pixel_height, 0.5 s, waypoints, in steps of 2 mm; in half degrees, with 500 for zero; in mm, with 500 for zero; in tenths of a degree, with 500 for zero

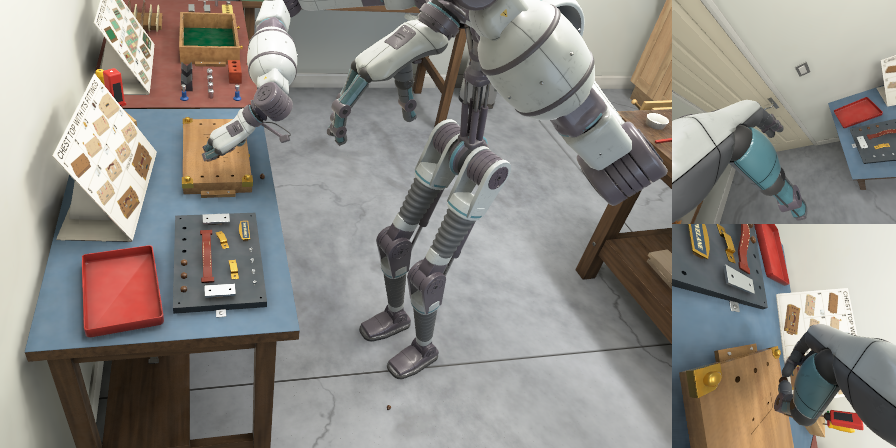R -253 1005 1476, -42 80 42, -72 0 -70, 2, tips 24 41 133, 27 70 136, 9 55 81. L 112 491 858, 0 100 0, 86 0 51, 119, tips 21 14 152, 30 -130 154, 6 -130 154. Base. Camera 1906, 6 64 77, 99 -10 0

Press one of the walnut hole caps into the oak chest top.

R214154451470499470499t500504499i501497497m500500500 L373119708500500500500 B500500500
